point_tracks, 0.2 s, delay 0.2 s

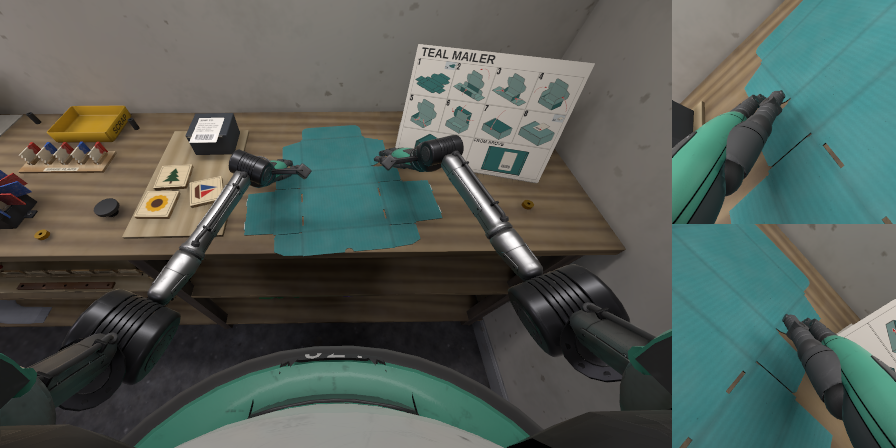R 168 -118 751, -1 56 83, -26 -80 54, 29, tips 55 104 74, 27 143 96, 4 153 102, -17 145 98, -40 122 86. L -148 -86 747, 1 57 82, -4 82 -57, 29, tips 55 -104 74, 26 -143 97, 5 -154 102, -18 -145 98, -39 -120 89. Base. Head -1 55. Camera 1438, 0 -56 -83
0: (404.2, 146.8, 0.652)
1: (398.2, 187.3, 0.737)
2: (391.5, 174.9, 0.764)
3: (0.055, 0.104, 0.074)
4: (0.027, 0.143, 0.096)
5: (0.004, 0.153, 0.102)
6: (-0.017, 0.145, 0.098)
7: (-0.040, 0.122, 0.086)
10: (273.7, 159.4, 0.649)
11: (280.7, 199.1, 0.733)
12: (283.5, 185.8, 0.761)
13: (0.055, -0.104, 0.074)
14: (0.026, -0.143, 0.097)
15: (0.005, -0.154, 0.102)
16: (-0.018, -0.145, 0.098)
17: (-0.039, -0.120, 0.089)
base: (0.000, 0.000, 0.000)
head: (-0.020, 0.955)

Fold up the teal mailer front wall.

0: (400.6, 156.3, 0.684)
1: (395.3, 194.2, 0.769)
2: (389.3, 181.9, 0.796)
3: (0.056, 0.104, 0.075)
5: (0.005, 0.153, 0.103)
6: (-0.017, 0.145, 0.097)
7: (-0.041, 0.124, 0.083)
10: (275.1, 169.5, 0.665)
11: (281.8, 207.1, 0.750)
12: (284.3, 193.8, 0.777)
13: (0.056, -0.103, 0.075)
15: (0.005, -0.153, 0.102)
16: (-0.017, -0.145, 0.098)
17: (-0.039, -0.122, 0.086)
